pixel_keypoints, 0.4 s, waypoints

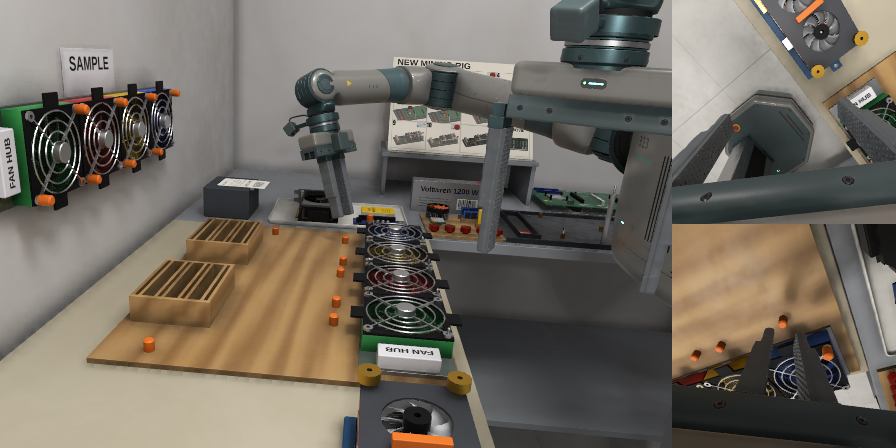R 13 -28 1112, 21 97 8, 62 -20 76, 25. L 205 29 478, -6 95 30, -83 -22 51, 128. Base. Camera 385, 6 -95 -30

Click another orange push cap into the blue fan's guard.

R495432501503519504514511505 L751347500 B500500500
